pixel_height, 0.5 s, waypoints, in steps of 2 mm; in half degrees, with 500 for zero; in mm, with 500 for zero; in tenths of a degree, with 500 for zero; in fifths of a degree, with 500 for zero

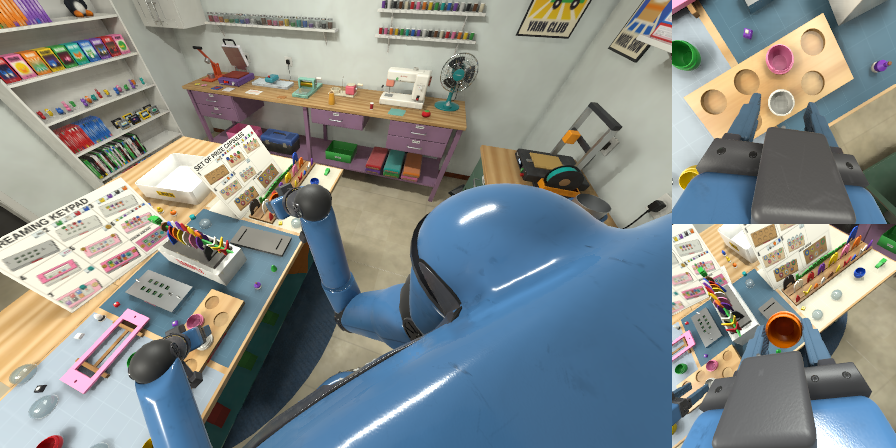R -163 442 471, -52 58 62, 77 0 64, 49. L -412 706 183, -25 88 42, 86 0 50, 63. Base. Head -40 49. Camera 1630, 0 75 66, 100 0 0

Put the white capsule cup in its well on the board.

R272212582495493495498 L180344462496490497503 B500500500
